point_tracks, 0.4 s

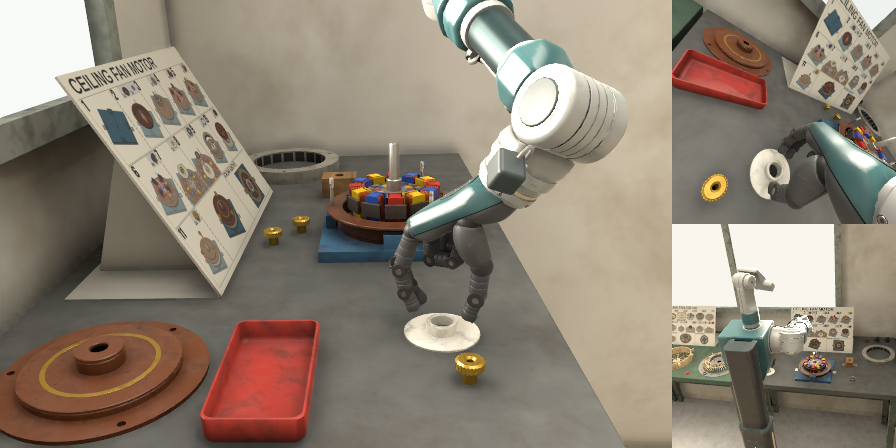R 108 80 635, 4 94 34, -84 -15 52, 42, tips 15 18 125, 23 76 125, 6 76 125, -10 40 66, -22 39 60. Base. Camera 332, -4 -94 -34
0: (443.6, 188.3, 0.594)
1: (470.6, 308.0, 0.618)
2: (413.7, 294.7, 0.651)
3: (0.015, 0.018, 0.125)
4: (0.023, 0.076, 0.125)
5: (0.006, 0.076, 0.125)
6: (-0.010, 0.040, 0.066)
7: (-0.022, 0.039, 0.060)
base: (0.000, 0.000, 0.000)

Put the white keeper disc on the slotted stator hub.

0: (443.0, 206.8, 0.601)
1: (463.1, 322.6, 0.630)
2: (419.8, 311.9, 0.655)
3: (0.015, 0.026, 0.125)
4: (0.023, 0.068, 0.125)
5: (0.006, 0.069, 0.125)
6: (-0.010, 0.041, 0.066)
7: (-0.021, 0.039, 0.060)
